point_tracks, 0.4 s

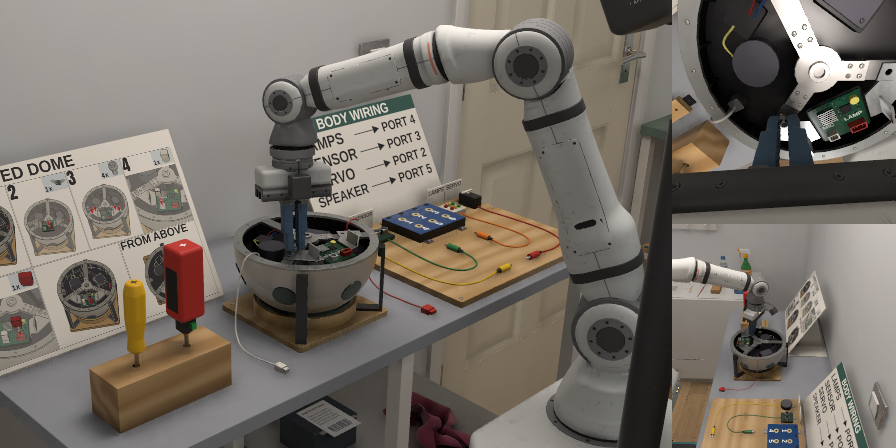R -65 28 1606, 1 97 25, 95 -9 31, 8. Base. Camera 795, 3 -92 -38
0: (291.8, 165.5, 1.576)
1: (284.9, 241.4, 1.602)
2: (301.9, 239.7, 1.611)
base: (0.000, 0.000, 0.000)

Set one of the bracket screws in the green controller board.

0: (291.6, 166.9, 1.579)
1: (287.2, 242.5, 1.606)
2: (299.4, 241.2, 1.613)
